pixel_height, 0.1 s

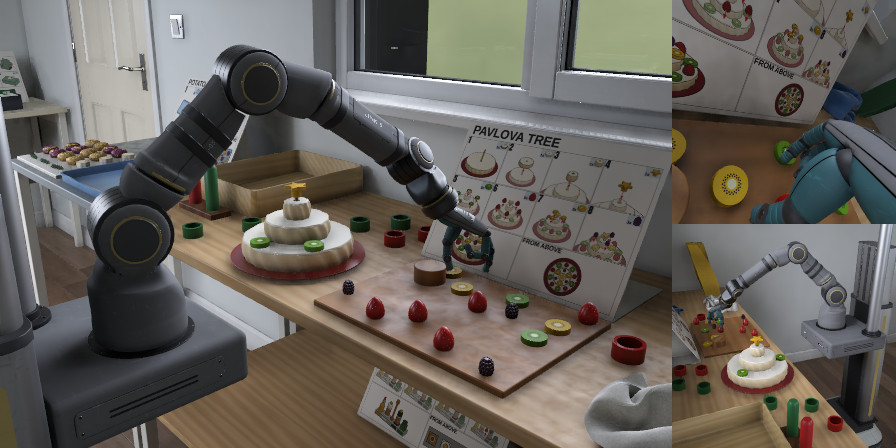R 225 443 1076, 0 100 3, 99 0 -14, 32, tips 12 8 104, 13 70 105, 5 36 62. Base. Camera 515, 0 32 95, 100 1 0

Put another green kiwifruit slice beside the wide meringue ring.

R500272069498500500501t500500500i500500500m500500500 B500500500
